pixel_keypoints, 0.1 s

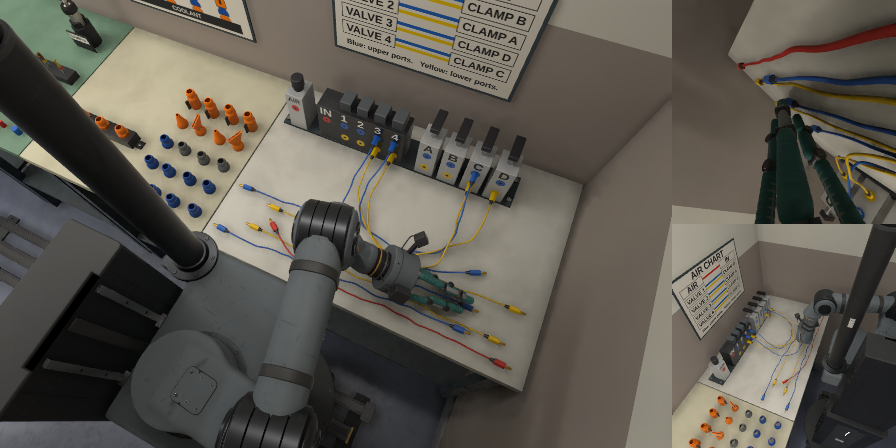R 274 167 947, 88 40 24, -36 27 89, 27. Base. Camera 979, -5 -41 -91

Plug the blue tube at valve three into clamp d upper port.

R581587507633614507620618507 B500500500
